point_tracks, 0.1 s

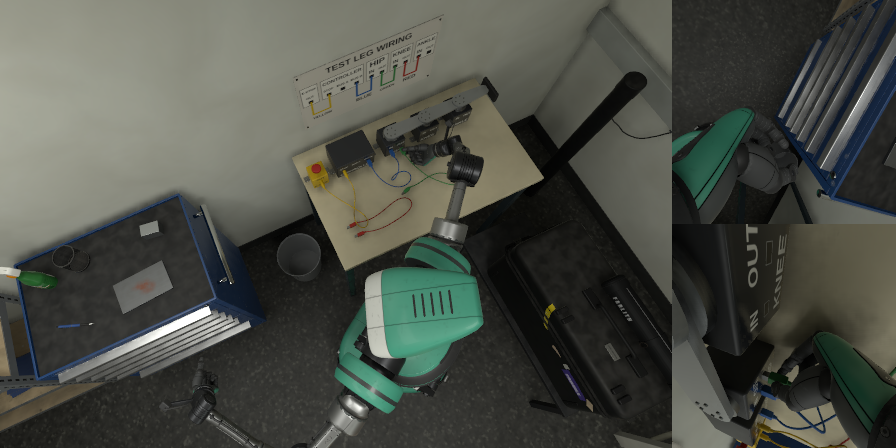R 286 -303 1746, -98 -5 17, 15 22 96, 1, tips 17 35 124, 16 58 125, 7 45 63, -10 43 56, -22 42 51. L -442 461 1381, -16 -68 71, 20 -73 -65, 13, tips 15 -27 124, 15 -67 125, 6 -43 74, -10 -40 66, -22 -39 60. Base. Camera 1620, -6 -31 -95
0: (433.3, 150.8, 1.726)
1: (403.8, 149.2, 1.736)
2: (403.8, 151.2, 1.756)
3: (0.017, 0.035, 0.124)
4: (0.016, 0.058, 0.125)
5: (0.007, 0.045, 0.063)
6: (-0.010, 0.043, 0.056)
7: (-0.022, 0.042, 0.051)
10: (198.1, 399.1, 1.296)
11: (200.6, 360.7, 1.371)
12: (200.7, 365.8, 1.392)
13: (0.015, -0.027, 0.124)
14: (0.015, -0.067, 0.125)
15: (0.006, -0.043, 0.074)
16: (-0.010, -0.040, 0.066)
17: (-0.022, -0.039, 0.060)
base: (0.000, 0.000, 0.000)

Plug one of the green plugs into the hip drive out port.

0: (433.0, 150.6, 1.726)
1: (403.4, 149.0, 1.736)
2: (403.4, 150.8, 1.756)
3: (0.020, 0.061, 0.113)
4: (0.021, 0.031, 0.113)
5: (0.007, 0.044, 0.063)
7: (-0.021, 0.041, 0.052)
10: (198.0, 399.0, 1.296)
11: (200.5, 360.7, 1.371)
12: (200.6, 365.8, 1.392)
14: (0.015, -0.066, 0.125)
15: (0.006, -0.044, 0.074)
17: (-0.021, -0.039, 0.060)
